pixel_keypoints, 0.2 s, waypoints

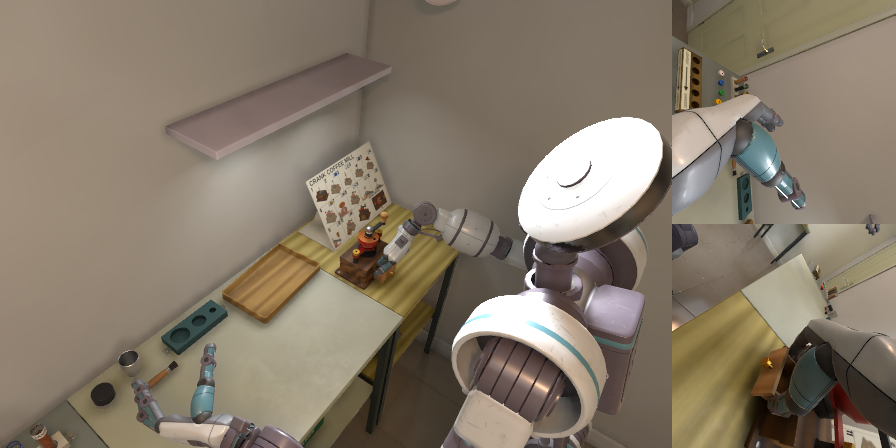R 176 154 1646, -35 55 76, -60 49 -63, 49, tips 22 11 153, 21 105 155, 9 56 79. L -298 273 835, -40 -67 63, 88 -46 6, 119, tips 21 14 152, 30 -130 154, 6 -130 154. Base. Camera 2001, 4 -78 -63

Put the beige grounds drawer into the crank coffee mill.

R561537500553553502541570498t500499500i500501500m500500500 L352810500 B500500500
